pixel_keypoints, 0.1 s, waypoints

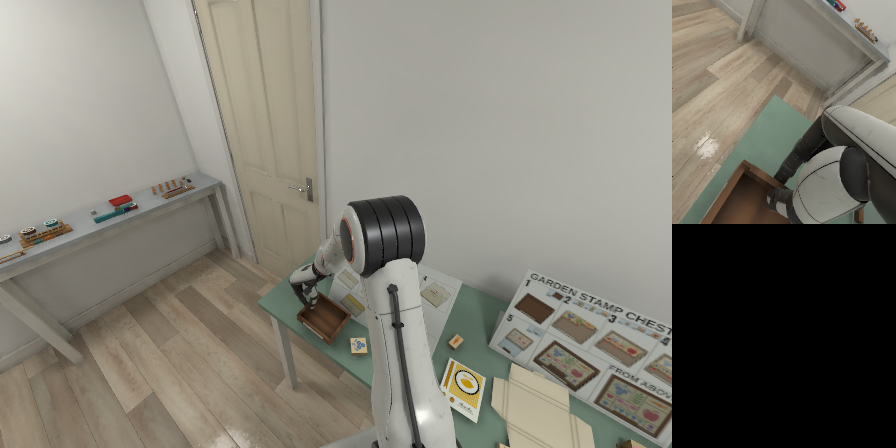R -105 297 926, 10 86 50, -81 -22 54, 0, tips 23 51 176, 23 77 178, 9 64 89, -15 61 79, -31 59 72. Base. Camera 845, 0 -82 -57

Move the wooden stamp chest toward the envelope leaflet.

R466585508473621507469618507t501515495i502489496m500500500r500500500l501499501 B500500500
